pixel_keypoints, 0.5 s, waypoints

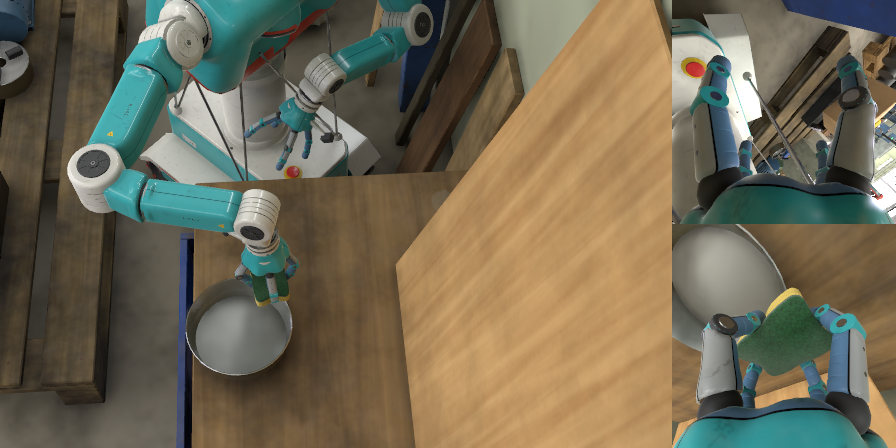R -122 101 1770, 5 54 84, 98 -20 8, 48, tips 0 -35 124, 38 0 124, 0 27 124, -39 0 124. L -132 -180 2142, -51 64 57, 12 71 -69, 126, tips 0 73 123, 73 0 123, 0 -73 123, -73 0 123. Camera 2245, 1 -50 -86

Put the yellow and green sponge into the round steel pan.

R404570490398623491426615490t500504500i490500498m500493498r511500498 L466322500444411500439349500
